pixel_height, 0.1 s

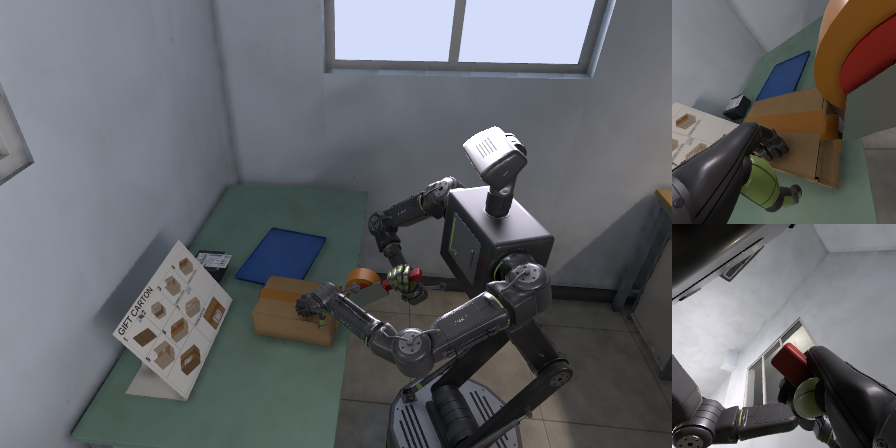R 180 900 987, -30 -31 -90, -25 -89 38, 0, tips 10 56 111, 19 32 102, 6 39 77, -8 26 74, -19 28 76. L -78 1058 1018, -2 100 2, 44 3 -90, 49, tips 15 -14 124, 21 -78 126, 4 -79 125, -12 -80 122, -27 -82 110. Base. Camera 1177, -1 57 82, 100 1 0

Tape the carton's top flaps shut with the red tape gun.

R402286277501499502500t508526480i500497498m500497499r500500499l502500500 L316320108497500499505t500500500i500493501m500496501r500500500l500500500 B500500500
